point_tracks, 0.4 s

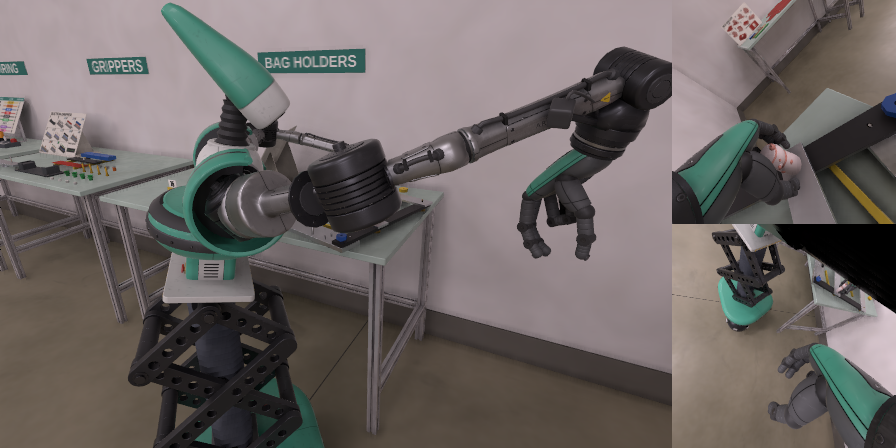R 306 33 530, 18 98 7, -41 0 91, 44, tips 15 17 124, 24 76 125, 6 77 126, -10 40 66, -22 39 60. L 138 -30 1323, 1 92 38, -75 -24 61, 44, tips 15 -17 124, 24 -76 125, 6 -76 125, -10 -40 66, -21 -39 59. Base. Camera 545, -2 -92 -38
0: (547.0, 160.3, 0.521)
1: (582.2, 248.7, 0.501)
2: (538.0, 246.2, 0.560)
3: (0.015, 0.017, 0.124)
4: (0.024, 0.076, 0.125)
5: (0.006, 0.077, 0.126)
6: (-0.010, 0.040, 0.066)
7: (-0.022, 0.039, 0.060)
10: (376.4, 180.3, 1.277)
11: (367.9, 212.1, 1.343)
12: (383.3, 216.4, 1.303)
13: (0.015, -0.017, 0.124)
14: (0.024, -0.076, 0.125)
15: (0.006, -0.076, 0.125)
16: (-0.010, -0.040, 0.066)
17: (-0.021, -0.039, 0.059)
base: (0.000, 0.000, 0.000)

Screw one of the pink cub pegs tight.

0: (547.3, 160.5, 0.521)
1: (582.5, 249.0, 0.501)
2: (538.3, 246.4, 0.560)
10: (376.0, 180.3, 1.275)
11: (366.0, 214.1, 1.324)
12: (384.9, 214.3, 1.318)
14: (0.024, -0.077, 0.125)
17: (-0.021, -0.039, 0.060)
